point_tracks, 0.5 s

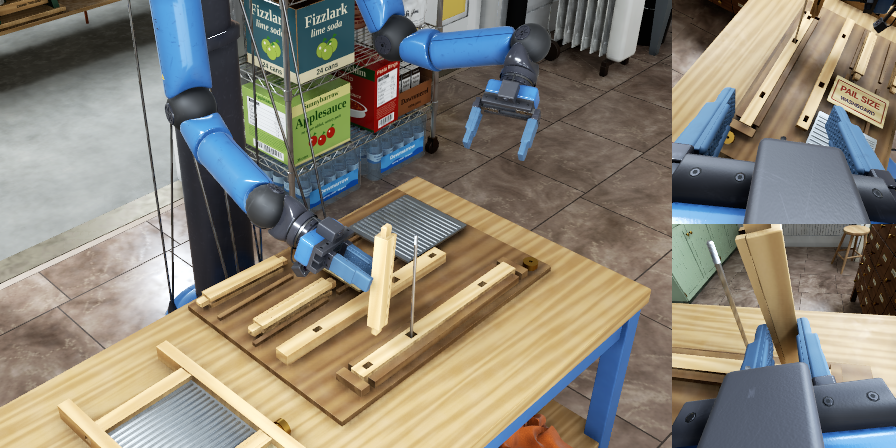R 56 87 1438, 78 53 -33, -56 36 -75, 27. L 293 -144 1619, -35 90 -25, -90 -25 37, 94. Base. Camera 1055, -1 -83 -56
0: (312.5, 237.0, 1.478)
1: (376.7, 270.1, 1.456)
2: (361.5, 281.6, 1.420)
10: (513.5, 88.7, 1.649)
11: (464.6, 138.3, 1.640)
12: (524.0, 151.5, 1.598)
base: (0.000, 0.000, 0.000)

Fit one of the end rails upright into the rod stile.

0: (309.0, 258.1, 1.468)
1: (366.5, 298.6, 1.427)
2: (350.3, 309.1, 1.406)
10: (513.5, 88.6, 1.649)
11: (464.6, 138.2, 1.640)
12: (524.1, 151.4, 1.598)
